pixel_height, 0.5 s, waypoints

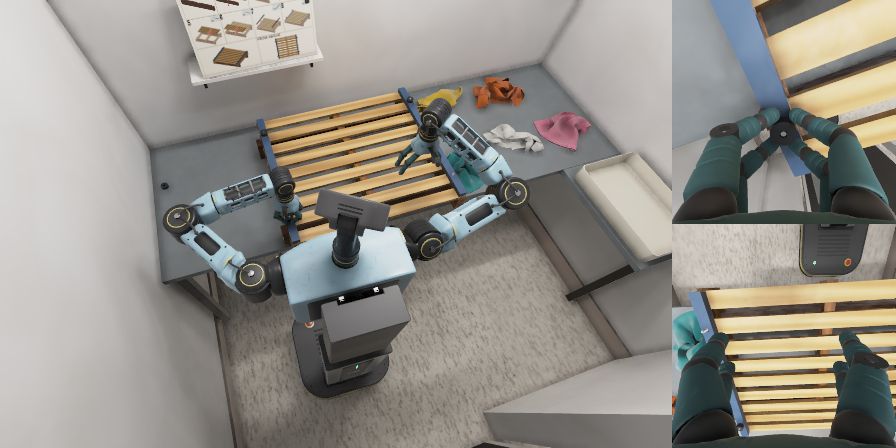R 292 930 732, 0 100 0, -96 0 -26, 112, tips 19 -66 131, 19 66 131, -19 66 131, -19 -66 131. L -147 1090 612, 0 100 0, 100 0 -4, 9, tips 19 13 131, 19 -12 131, -19 -13 131, -19 13 131. Base. Camera 1245, 2 88 47, 100 -2 0

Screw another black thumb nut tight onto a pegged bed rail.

R417162315500500500500i500500500 L288216156500481500491t500484493i500524488m500523489r500477489 B500500500
